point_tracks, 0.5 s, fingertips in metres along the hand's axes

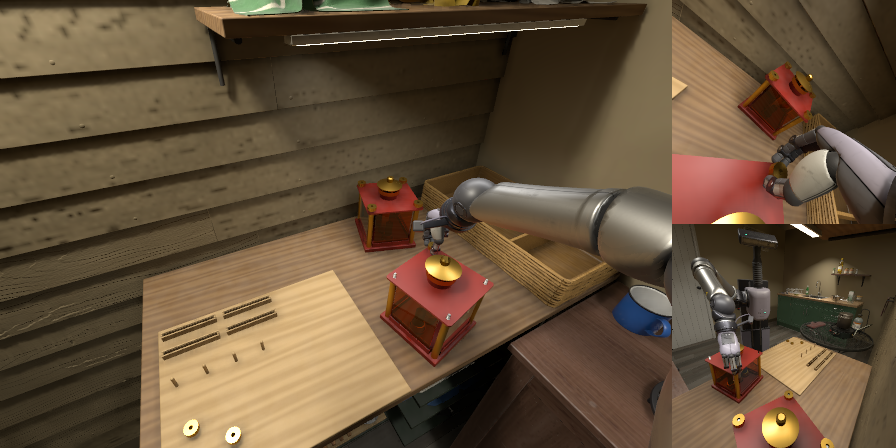R 208 46 659, 0 80 60, -1 -60 80, 17, tips 13 23 104, 19 50 105, 6 53 106, -9 34 54. Base. Camera 594, 0 -79 -61
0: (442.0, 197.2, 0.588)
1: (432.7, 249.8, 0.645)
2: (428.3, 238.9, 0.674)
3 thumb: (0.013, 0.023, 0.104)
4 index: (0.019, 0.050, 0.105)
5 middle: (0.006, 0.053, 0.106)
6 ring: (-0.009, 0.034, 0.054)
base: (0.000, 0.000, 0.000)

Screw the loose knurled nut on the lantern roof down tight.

0: (444.4, 196.6, 0.587)
1: (428.6, 244.7, 0.656)
2: (436.4, 242.5, 0.662)
3 thumb: (0.014, 0.032, 0.101)
4 index: (0.018, 0.045, 0.103)
5 middle: (0.005, 0.043, 0.102)
6 ring: (-0.009, 0.034, 0.051)
base: (0.000, 0.000, -0.001)
